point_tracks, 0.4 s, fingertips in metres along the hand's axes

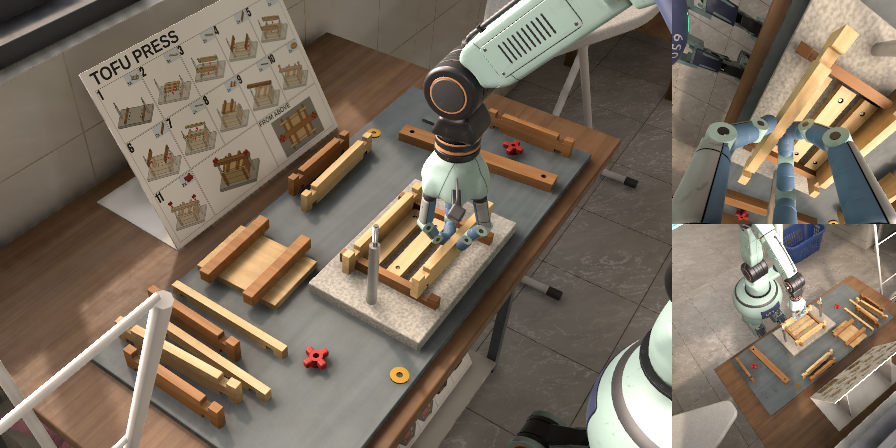R 166 19 1097, 5 77 64, -81 -35 48, 7, tips 0 -16 146, 5 7 143, -7 6 143. Base. Camera 848, 1 -74 -68
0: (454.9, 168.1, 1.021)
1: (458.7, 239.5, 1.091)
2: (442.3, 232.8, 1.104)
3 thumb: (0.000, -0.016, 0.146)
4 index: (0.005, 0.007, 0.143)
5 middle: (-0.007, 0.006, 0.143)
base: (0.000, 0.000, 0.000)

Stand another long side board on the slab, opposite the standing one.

0: (455.7, 172.2, 1.025)
1: (458.2, 241.8, 1.097)
2: (445.8, 237.1, 1.107)
3 thumb: (0.000, -0.004, 0.140)
4 index: (-0.002, -0.001, 0.138)
5 middle: (0.001, -0.001, 0.138)
